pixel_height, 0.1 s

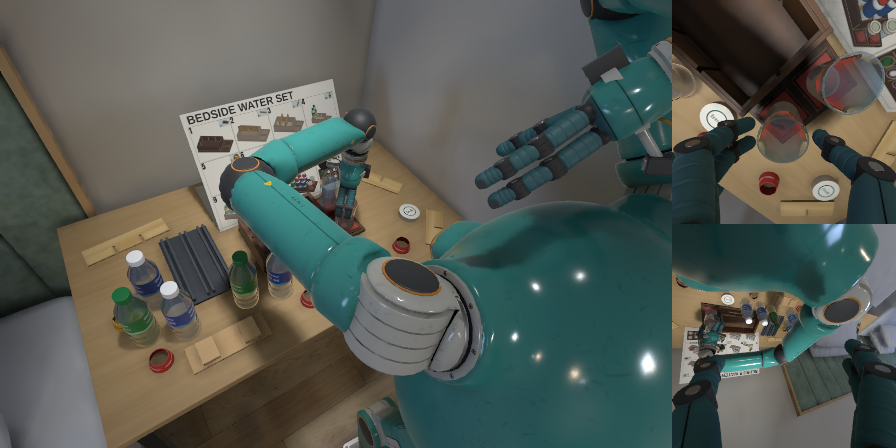R 208 250 325, -62 78 9, -46 -28 -84, 126, tips 0 -75 146, 12 74 147, -12 74 147. L 87 681 679, 0 100 0, 21 0 98, 62, tips 0 40 146, 12 -39 147, -12 -39 146. Base. Camera 775, 6 75 66, 100 -9 0

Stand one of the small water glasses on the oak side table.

R503163525t500500500i500500500m500500500 L346203092500500500499t500499500i500500500m500500500 B500500500
